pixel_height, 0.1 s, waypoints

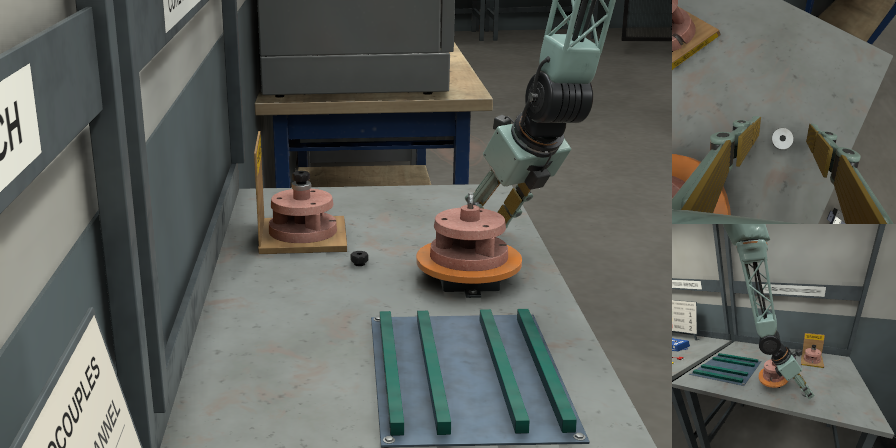R 277 644 1748, -26 82 50, 88 -1 47, 79. Base. Camera 683, -1 35 94, 100 2 0

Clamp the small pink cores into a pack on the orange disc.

R484225028500500500479 B500500500
